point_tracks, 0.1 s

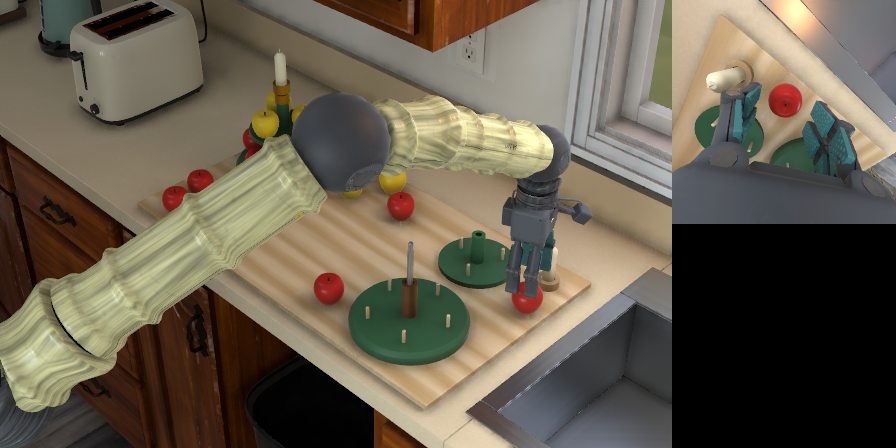R 315 80 1770, 3 81 59, -43 54 -72, 66. Camera 2112, -2 -81 -59
0: (534.0, 212.1, 1.699)
1: (535.7, 257.1, 1.801)
2: (520.0, 287.3, 1.739)

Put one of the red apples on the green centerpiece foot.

0: (534.0, 214.9, 1.701)
1: (535.6, 259.7, 1.803)
2: (520.0, 290.0, 1.741)
